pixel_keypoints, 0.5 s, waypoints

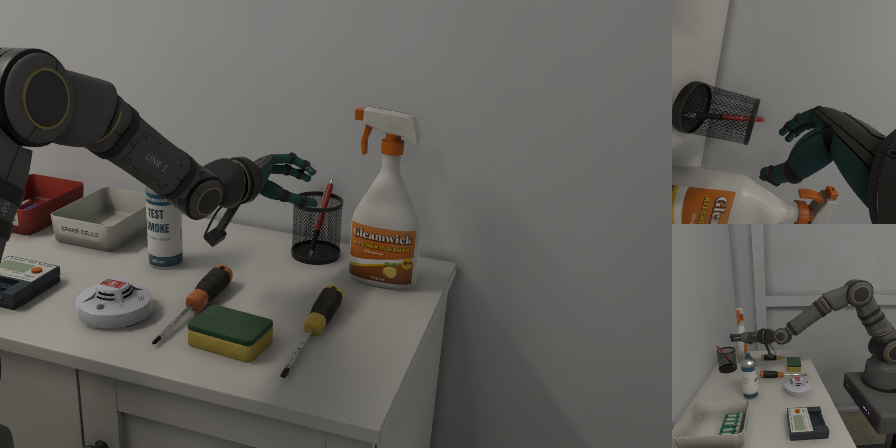R -43 -55 1148, 87 29 41, -12 -68 72, 50, tips 13 8 105, 18 71 105, 4 71 106. Camera 517, 5 -93 -37

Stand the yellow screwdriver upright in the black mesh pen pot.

R405380466456488460481431446t500500500i500500500m500500500
